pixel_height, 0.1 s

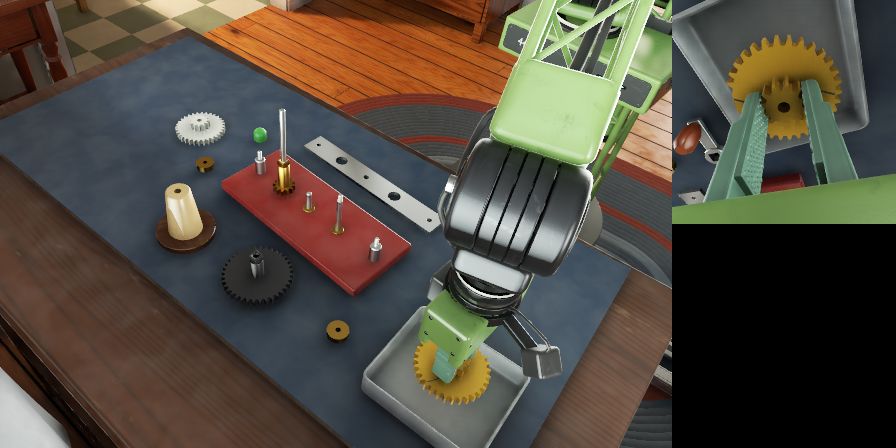R 154 533 299, 0 100 0, -71 0 -71, 28. Camera 606, 4 73 69, 100 -5 0

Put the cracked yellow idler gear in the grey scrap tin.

R448372053500500500472
